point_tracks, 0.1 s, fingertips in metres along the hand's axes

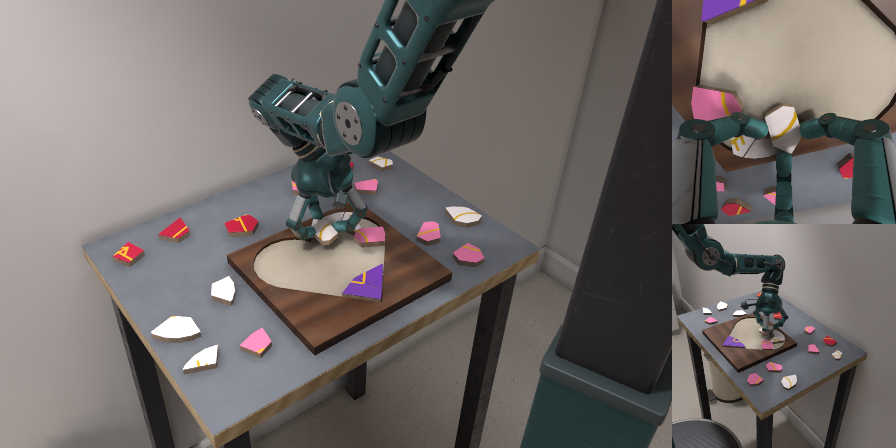R -24 8 1143, -1 79 61, -98 -13 15, 38, tips 0 -28 137, 24 14 136, -22 12 136. Base. Camera 731, 0 -80 -61
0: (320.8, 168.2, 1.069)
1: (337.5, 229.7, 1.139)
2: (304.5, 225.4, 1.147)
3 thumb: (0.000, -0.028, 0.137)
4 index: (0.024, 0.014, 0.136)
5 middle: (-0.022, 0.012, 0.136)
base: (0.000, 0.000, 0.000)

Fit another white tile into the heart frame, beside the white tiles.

0: (320.9, 172.1, 1.068)
1: (332.9, 231.3, 1.142)
2: (308.5, 227.6, 1.149)
3 thumb: (0.000, -0.026, 0.135)
4 index: (0.016, 0.009, 0.131)
5 middle: (-0.020, 0.015, 0.135)
